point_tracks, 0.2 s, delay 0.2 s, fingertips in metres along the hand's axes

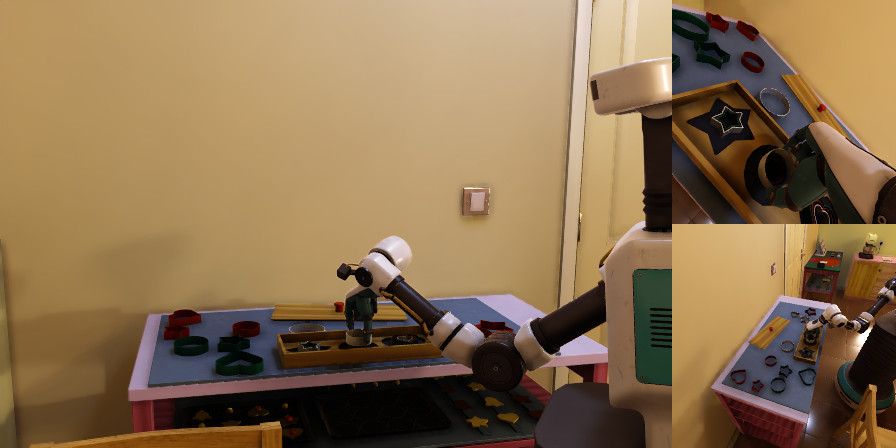R 53 248 1462, -1 99 15, -45 -14 88, 36, tips 15 12 125, 15 81 125, 6 44 66, -10 42 59, -22 41 53. Base. Camera 532, 0 -99 -16
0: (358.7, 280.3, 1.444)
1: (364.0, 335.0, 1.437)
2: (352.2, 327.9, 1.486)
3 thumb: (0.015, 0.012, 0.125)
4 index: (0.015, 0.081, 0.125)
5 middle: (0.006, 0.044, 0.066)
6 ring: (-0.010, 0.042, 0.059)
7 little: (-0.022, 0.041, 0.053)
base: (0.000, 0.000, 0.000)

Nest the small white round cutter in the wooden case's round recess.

0: (358.8, 285.0, 1.446)
1: (362.4, 338.5, 1.446)
2: (353.8, 333.3, 1.482)
3 thumb: (0.016, 0.018, 0.124)
4 index: (0.016, 0.076, 0.126)
7 little: (-0.021, 0.040, 0.054)
